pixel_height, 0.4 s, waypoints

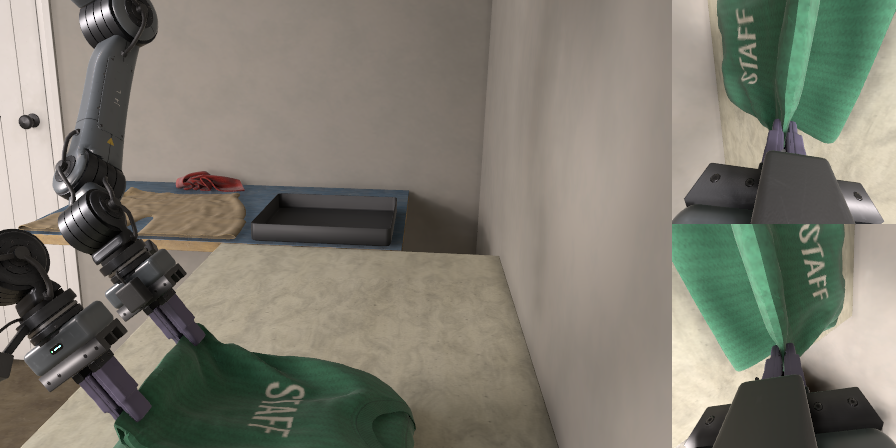R -228 412 672, 61 79 -9, 77 -62 -15, 7. L -202 413 862, 61 79 -9, -77 62 15, 8. Base. Camera 546, 0 27 96, 100 0 0

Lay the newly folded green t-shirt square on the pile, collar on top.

R115416126500500496498 L175341126499500496497
